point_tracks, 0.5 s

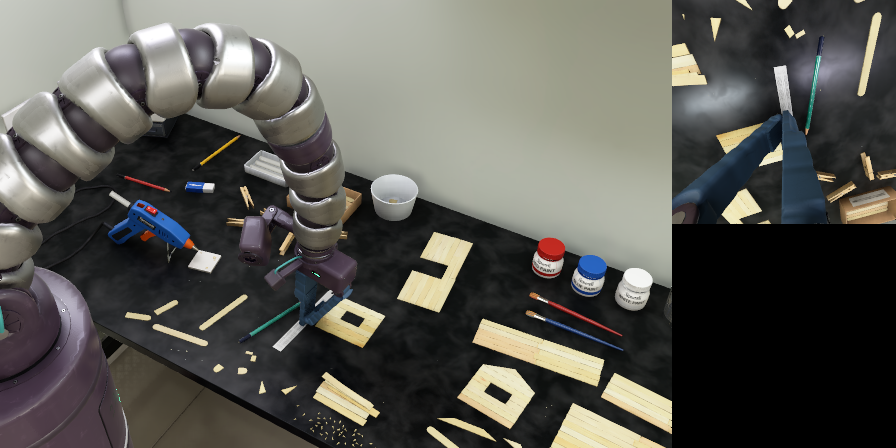R -49 171 1377, -8 71 70, -82 -45 36, 0. Camera 1807, 0 -75 -67
0: (312.3, 273.1, 1.292)
1: (312.9, 318.9, 1.373)
2: (304.1, 313.5, 1.380)

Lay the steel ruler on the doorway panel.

0: (297.0, 293.4, 1.263)
1: (299.1, 339.1, 1.343)
2: (289.9, 333.5, 1.351)
